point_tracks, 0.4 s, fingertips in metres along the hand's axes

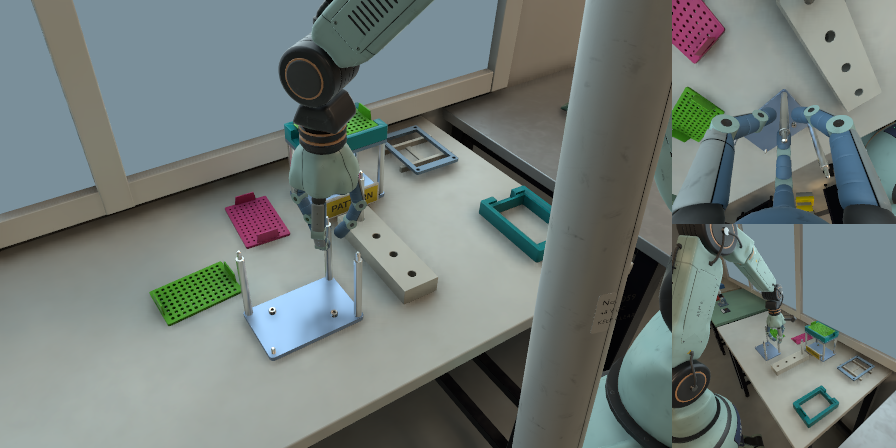R -13 12 823, 2 77 64, 76 41 -51, 21, tips 0 -19 147, 16 9 147, -16 9 146. Base. Camera 634, -2 -77 -64
0: (323.0, 160.7, 0.746)
1: (315.3, 225.2, 0.833)
2: (337.0, 237.2, 0.812)
3 thumb: (0.000, -0.019, 0.147)
4 index: (0.016, 0.009, 0.147)
5 middle: (-0.016, 0.009, 0.146)
base: (0.000, 0.000, 0.000)

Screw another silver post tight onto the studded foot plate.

0: (323.0, 160.9, 0.746)
1: (317.9, 226.7, 0.831)
2: (334.3, 235.9, 0.815)
3 thumb: (0.000, -0.014, 0.147)
4 index: (0.011, 0.007, 0.147)
5 middle: (-0.012, 0.007, 0.146)
